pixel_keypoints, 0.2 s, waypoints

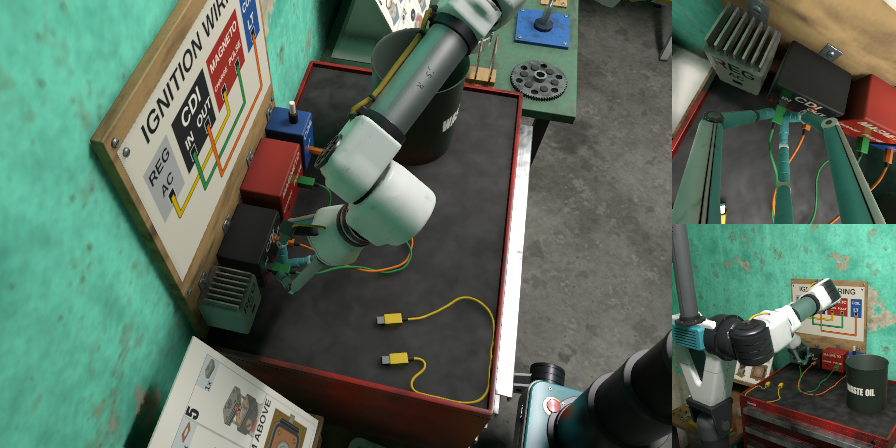R -78 62 908, -50 29 81, 34 -80 50, 6, tips 0 -22 197, 3 1 200, -3 1 200. Camera 857, -1 -55 -83

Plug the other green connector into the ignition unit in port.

R476524503427593482453514524t500543481i444469455m555469456
